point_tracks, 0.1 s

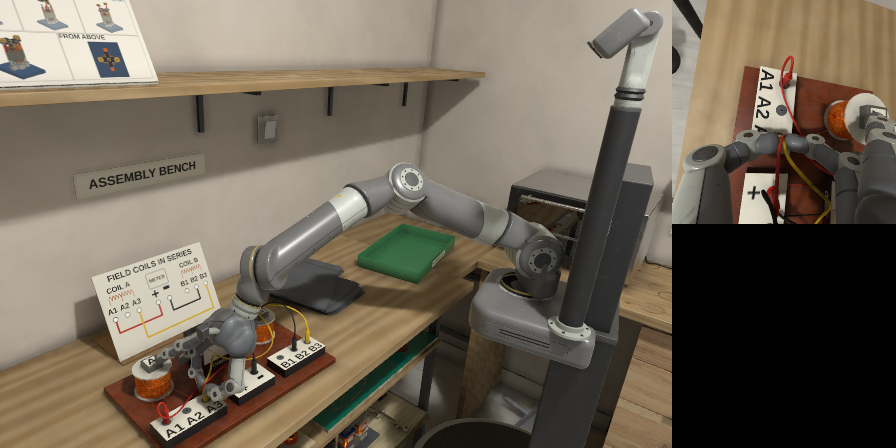R -268 331 978, -46 89 8, -75 -43 50, 5, tips 0 -17 159, 30 110 169, 0 10 160, -30 105 171. Base. Camera 743, 5 -93 -36
0: (228.6, 335.5, 0.969)
1: (206.2, 390.8, 0.972)
2: (198.7, 383.5, 0.984)
3: (0.000, -0.017, 0.159)
4: (0.030, 0.110, 0.169)
5: (0.000, 0.010, 0.160)
6: (-0.030, 0.105, 0.171)
base: (0.000, 0.000, 0.000)

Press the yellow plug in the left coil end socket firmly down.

0: (228.3, 335.7, 0.969)
1: (213.5, 398.4, 0.961)
2: (190.9, 376.3, 0.997)
3: (0.000, -0.040, 0.166)
4: (0.030, 0.121, 0.160)
5: (0.000, 0.041, 0.169)
6: (-0.030, 0.120, 0.160)
